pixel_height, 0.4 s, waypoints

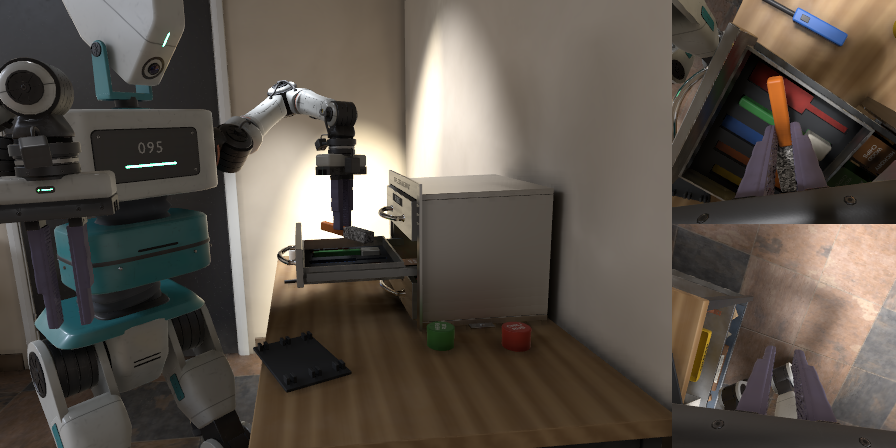R -323 208 548, 1 100 -1, -96 0 -28, 22. L 7 232 1147, -3 100 -9, 70 8 71, 17. Base. Camera 417, -1 20 98, 100 4 0

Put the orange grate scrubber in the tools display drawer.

R070313209500500500500 L343235173506440494492 B500500500
